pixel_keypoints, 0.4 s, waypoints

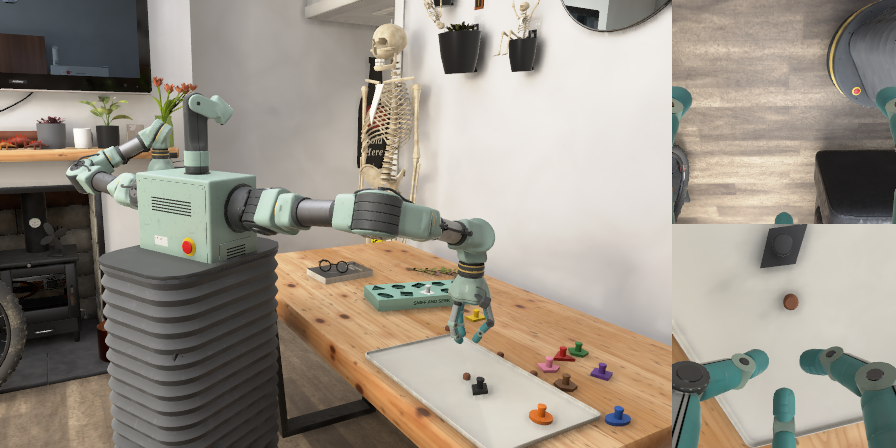R 307 263 1265, -2 98 21, -93 -10 36, 29, tips 0 -22 147, 19 11 146, -20 11 147. L -612 -82 1892, -2 98 21, 84 13 -53, 142, tips 0 82 147, 71 -41 147, -71 -41 147. Base. Camera 609, 2 -98 -21

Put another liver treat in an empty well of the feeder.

R637628473645704475621699473t500500500i500500500m500500500 L326413500 B500500500
